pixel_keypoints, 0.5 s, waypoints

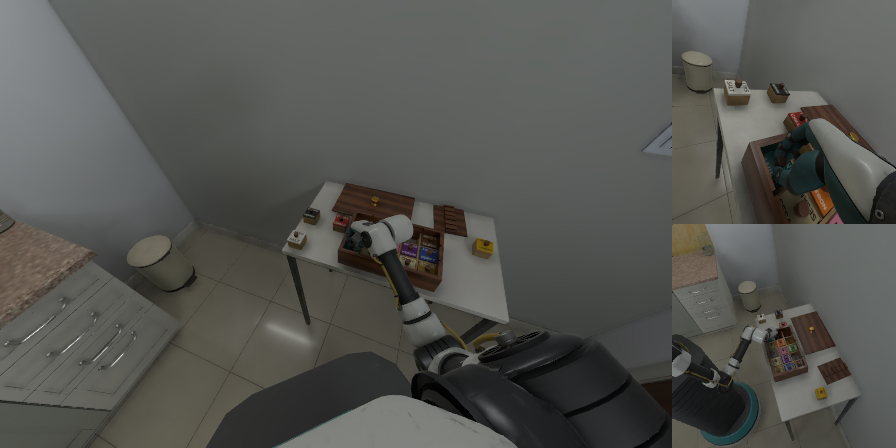R 61 76 783, -21 68 70, -40 -71 57, 10, tips 15 34 124, 25 59 125, 6 59 125, -10 43 56, -22 42 51. Base. Camera 699, 0 -68 -74

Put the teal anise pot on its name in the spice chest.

R527494494519536491514523499t500496500i500504500m500505500r500500500l501499501 B500500500
